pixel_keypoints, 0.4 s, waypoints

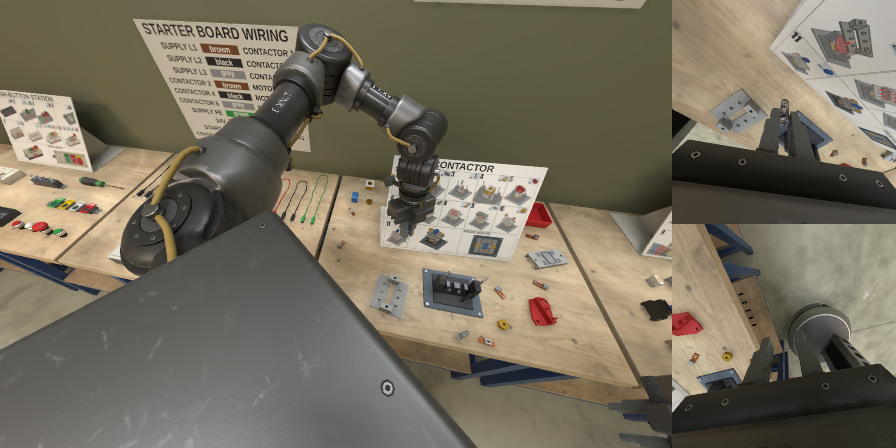R 488 335 376, 0 62 78, -26 75 -60, 30. L 203 24 642, 10 71 70, 94 -30 16, 12. Base. Head 51 51. Camera 653, 0 -62 -78

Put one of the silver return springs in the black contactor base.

R872805500 L616482436604535434595532448 B500500500
